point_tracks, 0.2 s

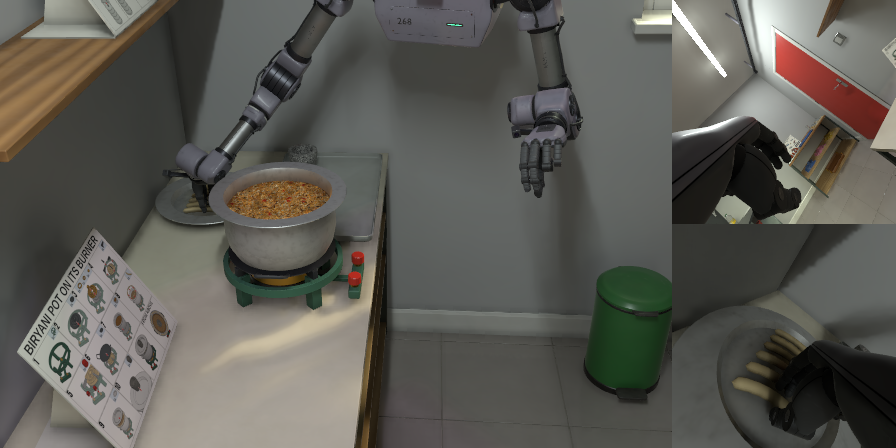R -378 -55 2280, 4 86 50, 10 -51 86, 21, tips 15 29 124, 22 65 125, 5 65 125, -11 40 66, -27 38 60. L 383 -70 1514, -5 98 -19, 48 19 86, 34, tips 15 -23 124, 23 -71 126, 5 -72 126, -11 -40 66, -27 -38 59. Base. Camera 1122, -4 -86 -51
0: (199.5, 166.9, 2.219)
1: (202.9, 207.6, 2.262)
2: (206.4, 200.6, 2.298)
3: (0.015, 0.029, 0.124)
4: (0.022, 0.065, 0.125)
5: (0.005, 0.065, 0.125)
6: (-0.011, 0.040, 0.066)
7: (-0.027, 0.038, 0.060)
10: (534.0, 126.8, 1.537)
11: (537.6, 189.6, 1.537)
12: (530.2, 183.2, 1.491)
13: (0.015, -0.023, 0.124)
14: (0.023, -0.071, 0.126)
15: (0.005, -0.072, 0.126)
16: (-0.011, -0.040, 0.066)
17: (-0.027, -0.038, 0.059)
base: (0.000, 0.000, 0.000)

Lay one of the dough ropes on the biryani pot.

0: (199.5, 168.8, 2.218)
1: (202.7, 209.5, 2.260)
2: (206.2, 202.5, 2.296)
3: (0.015, 0.028, 0.124)
4: (0.022, 0.065, 0.126)
5: (0.005, 0.065, 0.126)
7: (-0.027, 0.037, 0.059)
10: (533.9, 126.8, 1.536)
11: (537.5, 189.6, 1.537)
12: (530.1, 183.2, 1.491)
14: (0.023, -0.072, 0.126)
15: (0.005, -0.071, 0.126)
